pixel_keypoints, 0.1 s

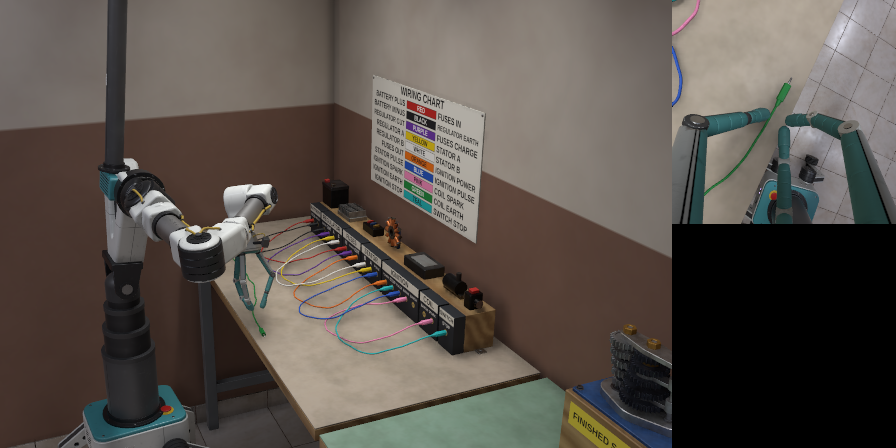R -228 223 2100, 12 99 1, -94 11 -32, 16, tips 0 -26 200, 8 4 199, -7 5 200. Base. Camera 997, 0 -94 -34

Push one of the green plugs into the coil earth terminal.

R411556499423620499408623498t500500500i500500500m500500500 B500500500
